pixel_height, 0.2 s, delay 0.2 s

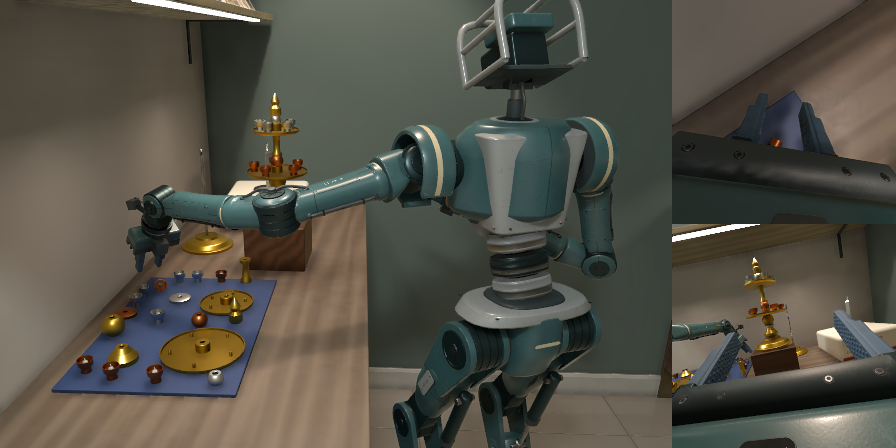R 227 366 1467, -91 -38 17, 18 -1 98, 110. L -456 519 1271, -34 86 38, 74 0 67, 38. Base. Camera 577, 0 31 95, 100 0 0

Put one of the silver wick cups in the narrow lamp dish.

R419183212 L141270065500479500500 B500500500
